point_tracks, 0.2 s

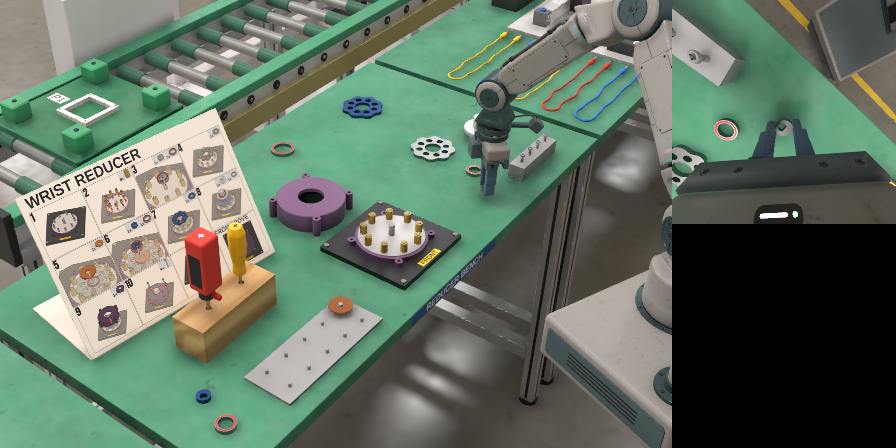R 318 -82 2008, 0 81 59, 12 58 -80, 24. Base. Camera 1152, 0 -81 -59
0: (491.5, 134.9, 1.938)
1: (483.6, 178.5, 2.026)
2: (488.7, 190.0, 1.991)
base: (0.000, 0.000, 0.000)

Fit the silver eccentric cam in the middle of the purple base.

0: (483.9, 132.4, 1.917)
1: (479.3, 179.7, 1.995)
2: (478.9, 185.0, 1.979)
